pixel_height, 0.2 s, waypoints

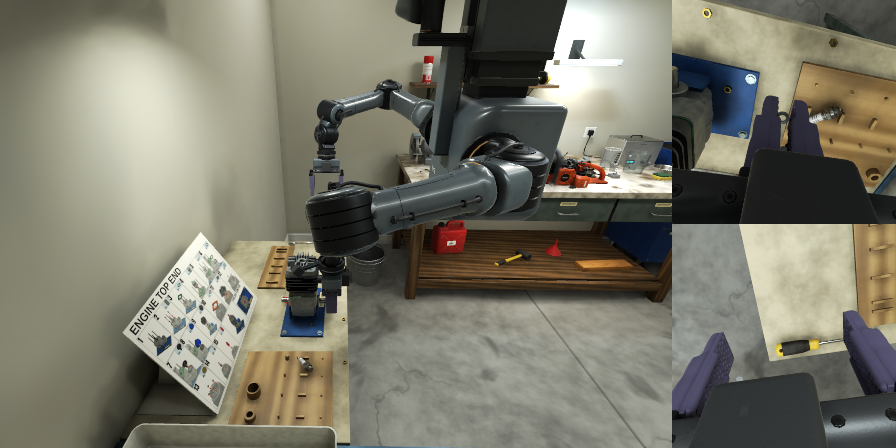R -33 470 1157, 0 97 -26, -100 1 1, 94. L -10 620 706, 0 100 0, 3 0 -100, 11. Base. Camera 772, 0 46 89, 100 0 0

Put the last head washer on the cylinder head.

R326191302 L326285194500509500497 B500500500
